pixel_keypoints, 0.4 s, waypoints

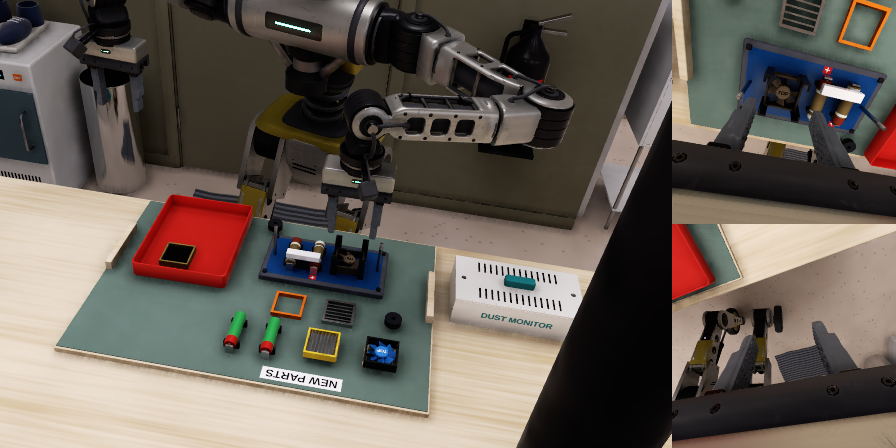R -401 -229 1196, -8 78 61, -97 -21 14, 60. L 28 5 1068, -8 79 61, -99 -15 6, 58. Camera 1614, 8 -78 -62

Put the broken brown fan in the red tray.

R277223500 L519465542490544540535555540
